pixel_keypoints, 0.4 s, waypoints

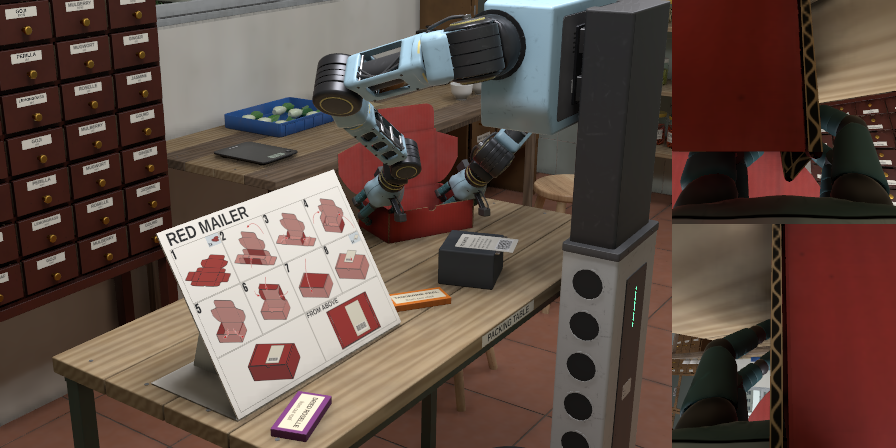R 271 -46 2268, -33 45 83, -88 16 -44, 5, tips 18 -11 129, 19 10 128, -19 9 128, -19 -12 129. L 80 -23 2179, -29 51 81, -90 15 -41, 8, tips 18 12 127, 19 -12 127, -19 -9 128, -19 12 129. Base. Camera 739, -1 -94 -33

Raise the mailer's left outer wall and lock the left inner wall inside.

R637443501617476501610477503t500506498i500494498m500490495r500512495 L551456499528490503536488501t500487495i500520491m500529479r500472484
